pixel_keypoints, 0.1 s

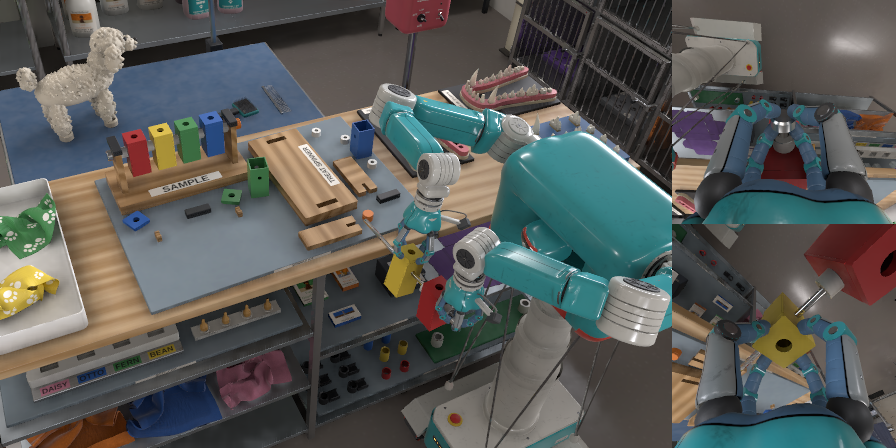R 168 62 1502, -19 81 55, -83 16 -53, 43, tips 0 -28 122, 28 0 123, 0 28 122, -28 0 122. L 251 202 1417, -6 72 69, -25 66 -71, 16, tips 0 14 122, 14 0 122, 0 -15 121, -14 0 121. Base. Camera 1256, 6 -72 -69

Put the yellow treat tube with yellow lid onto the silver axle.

R588472500583536497566542502t500532482i456500468m498456467r544500466 L629586500617650501619635498t500502500i501500501m500499501r499500501 B500500500
